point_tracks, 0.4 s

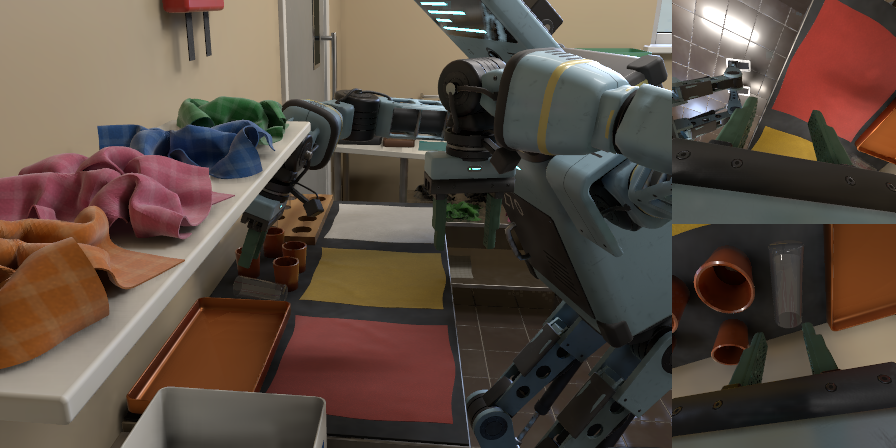R -153 56 1087, -33 89 30, -16 26 -95, 41. L 177 21 846, 1 94 33, -100 3 -7, 59. Base. Camera 498, -1 -94 -34
0: (269.2, 193.3, 1.051)
1: (253.9, 249.5, 1.116)
2: (243.6, 260.2, 1.058)
10: (469.2, 153.2, 0.806)
11: (435.2, 239.4, 0.843)
12: (491.4, 237.5, 0.848)
base: (0.000, 0.000, 0.000)

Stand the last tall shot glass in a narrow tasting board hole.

0: (265.4, 191.4, 1.042)
1: (259.6, 249.3, 1.113)
2: (243.7, 261.6, 1.046)
